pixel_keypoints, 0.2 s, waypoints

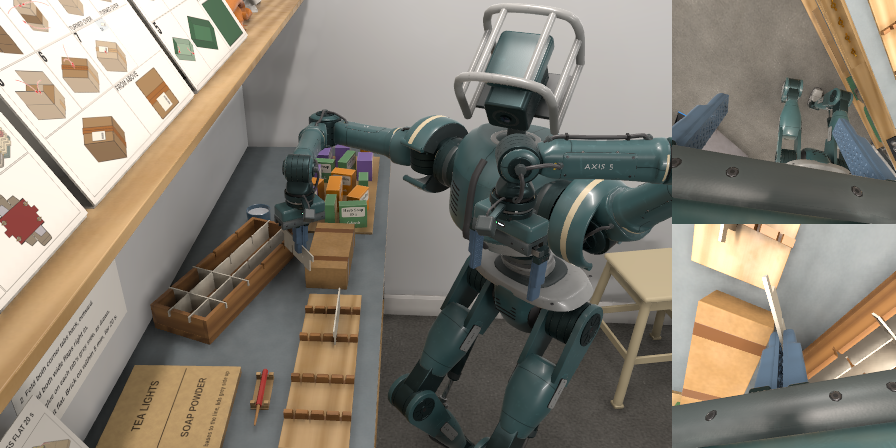R -85 55 1539, -1 86 51, -86 25 -44, 2. L 275 85 1052, 3 87 49, -60 -38 70, 110. Base. Camera 943, -3 -87 -49

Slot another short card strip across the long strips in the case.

R448453529451516528447518529 L673480500635551500697602500 B500500500
